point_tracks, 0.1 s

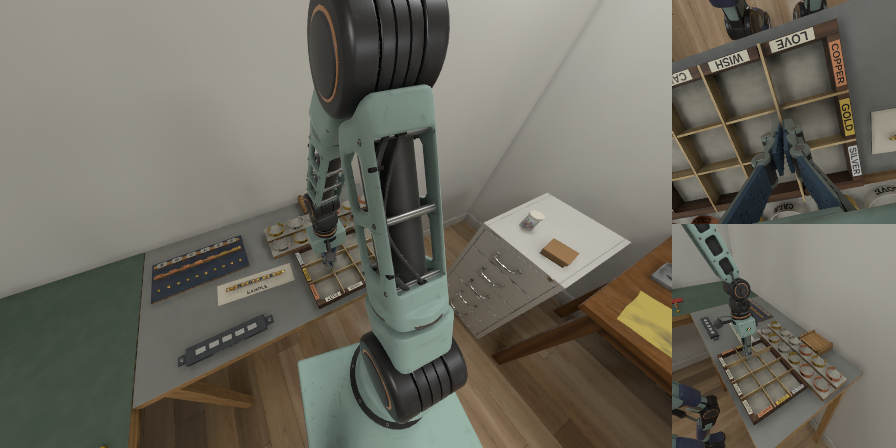R -20 129 736, 5 64 76, -90 36 -24, 2. Camera 683, 0 -66 -75
0: (326.1, 241.0, 0.644)
1: (332.0, 260.9, 0.739)
2: (326.0, 263.6, 0.733)

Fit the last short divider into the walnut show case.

0: (326.1, 241.7, 0.645)
1: (331.7, 261.2, 0.740)
2: (326.3, 263.8, 0.735)
